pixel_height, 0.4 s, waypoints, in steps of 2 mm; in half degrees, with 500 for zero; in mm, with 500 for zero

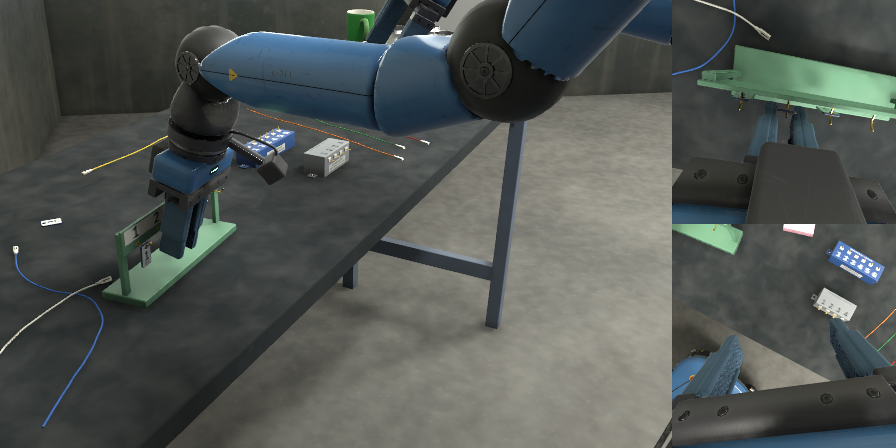R 73 221 1023, -48 88 4, -17 -14 98, 94. L -179 392 765, -25 96 10, 36 0 93, 18. Camera 1269, 1 43 90, 100 -1 0

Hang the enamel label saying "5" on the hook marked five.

L183234442499500497498
